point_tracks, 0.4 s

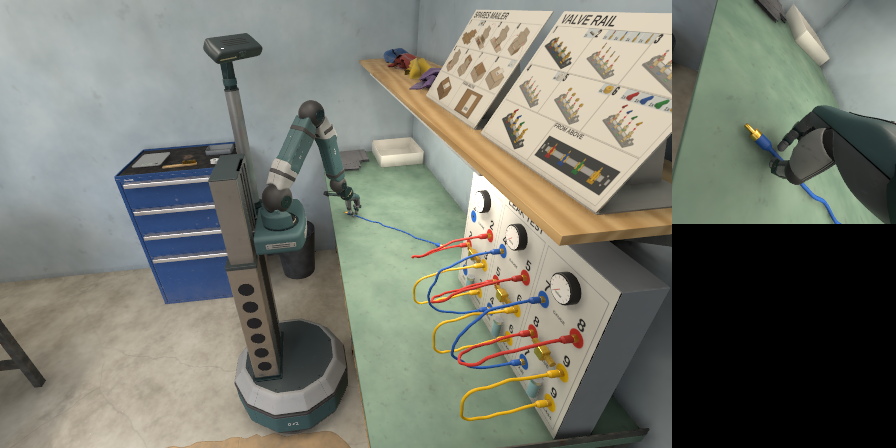R 92 -51 1796, 14 88 46, 57 -45 68, 4, tips 16 34 122, 17 63 123, 7 44 71. Base. Camera 909, -6 -85 -52
0: (350.6, 190.5, 1.741)
1: (352.3, 213.8, 1.788)
2: (354.9, 211.7, 1.805)
3: (0.016, 0.034, 0.122)
4: (0.017, 0.063, 0.123)
5: (0.007, 0.044, 0.071)
base: (0.000, 0.000, 0.000)

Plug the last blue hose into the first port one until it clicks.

0: (358.3, 184.0, 1.683)
1: (360.4, 209.2, 1.721)
2: (365.2, 205.4, 1.748)
3: (0.014, 0.021, 0.124)
4: (0.015, 0.072, 0.125)
5: (0.007, 0.044, 0.074)
